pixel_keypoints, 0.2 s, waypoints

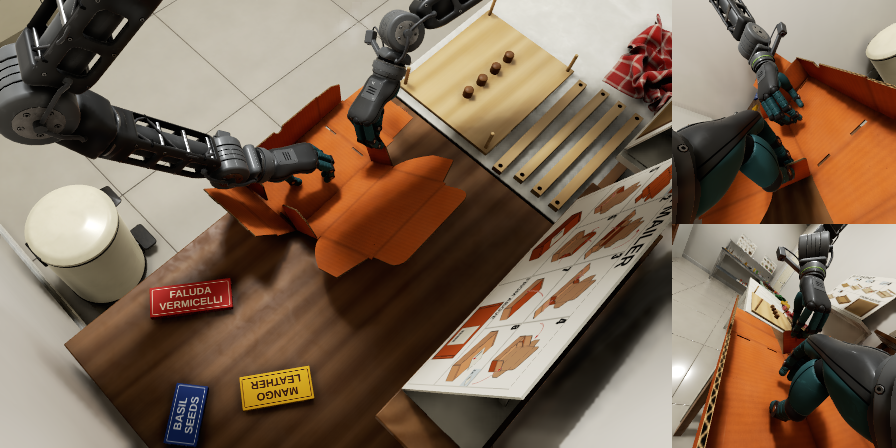R -54 -101 1213, 27 34 90, 89 -45 -10, 40, tips 15 19 124, 21 74 126, 4 75 125, -13 75 121. L 69 -171 1203, 16 66 74, 69 -61 39, 0, tips 15 -32 123, 21 -44 124, 4 -45 124, -12 -46 121. Base. Camera 1079, 5 -43 -90

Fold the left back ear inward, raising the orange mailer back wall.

R452389504457440504487416503t499490501i500500499m500500500r500500500 L516295509530364506524372506t503472489i497517491m500506497r501504498
